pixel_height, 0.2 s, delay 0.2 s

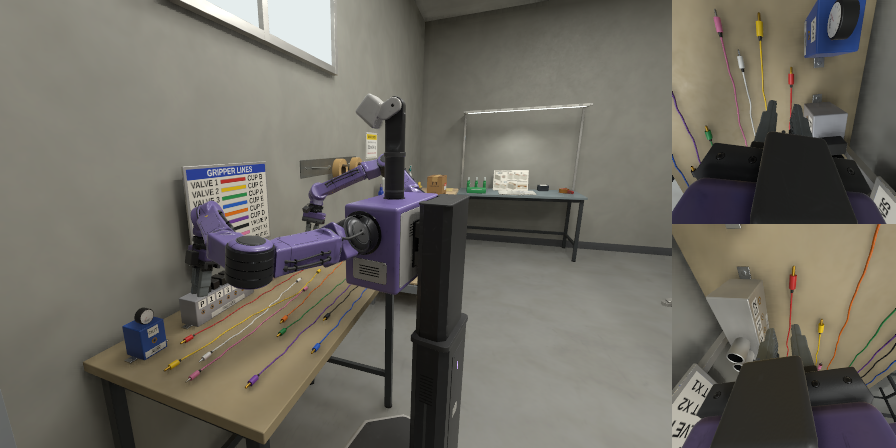R -126 390 1460, -20 97 -12, 96 16 -24, 22. L -391 377 865, -16 97 -16, -79 -3 61, 22. Base. Camera 521, 0 22 98, 100 2 0

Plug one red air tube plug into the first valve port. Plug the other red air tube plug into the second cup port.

R313237128522518474500 L196297130498484501500 B500500500
